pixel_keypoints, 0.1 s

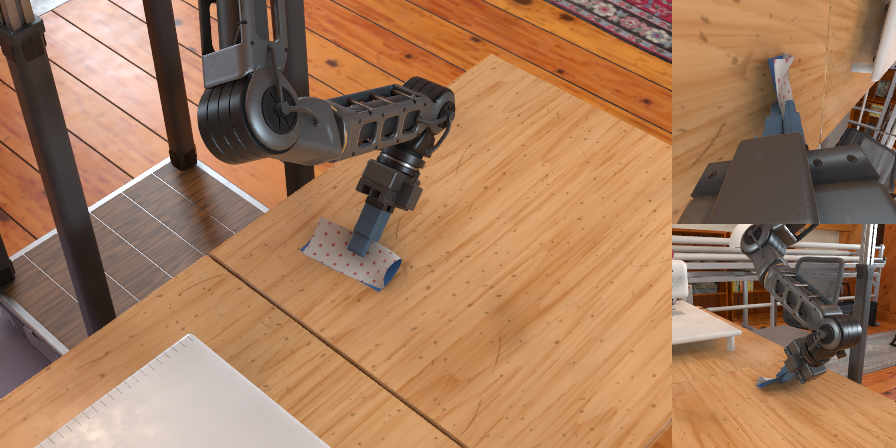R 36 33 1626, -41 91 8, -43 -12 -90, 6. Camera 1193, -4 -71 -71

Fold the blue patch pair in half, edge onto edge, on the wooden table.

R558418500529533504517528495
